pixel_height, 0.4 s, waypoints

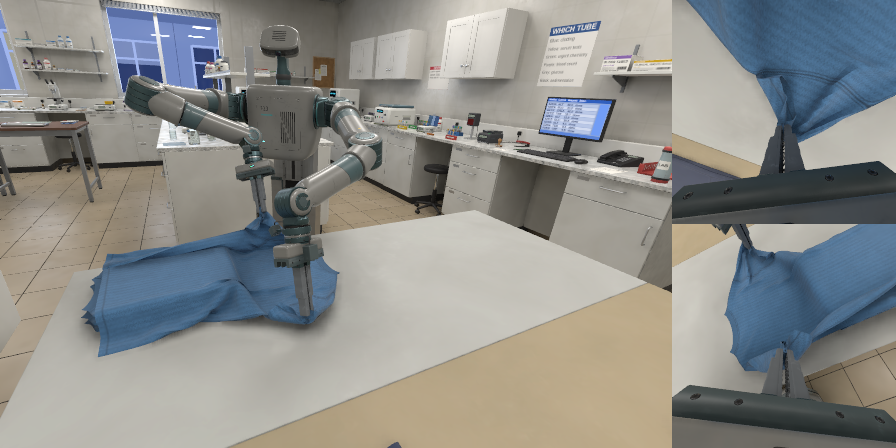R -247 402 1079, 21 87 -45, -96 26 6, 6. L -52 494 645, 15 94 -31, 56 18 81, 3. Base. Camera 555, 1 38 92, 100 -4 0

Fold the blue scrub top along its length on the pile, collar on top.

R261208153500500500502 L305305069502500501503 B500500500
